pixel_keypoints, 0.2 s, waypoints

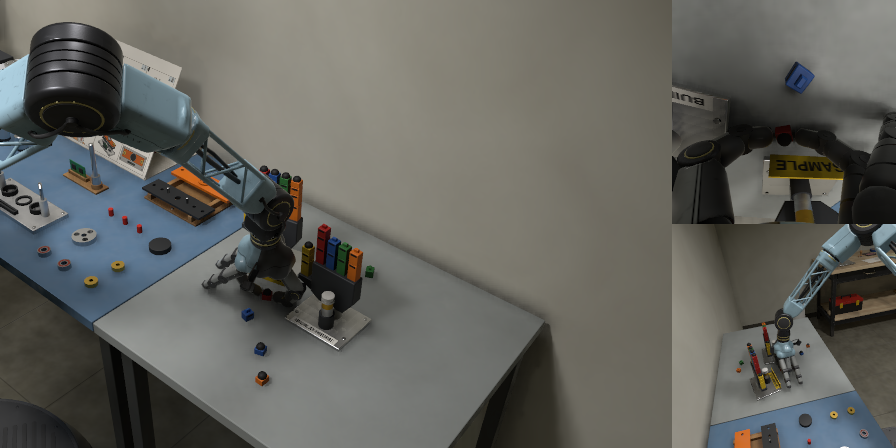R -145 152 1519, -5 69 72, -93 -30 22, 26, tips 0 -26 158, 30 124 157, 0 24 160, -30 124 157. Base. Camera 1022, 7 -81 -58

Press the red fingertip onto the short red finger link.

R430550500439610501422601500t500502500i500500500m500495500r500500500 B500500500
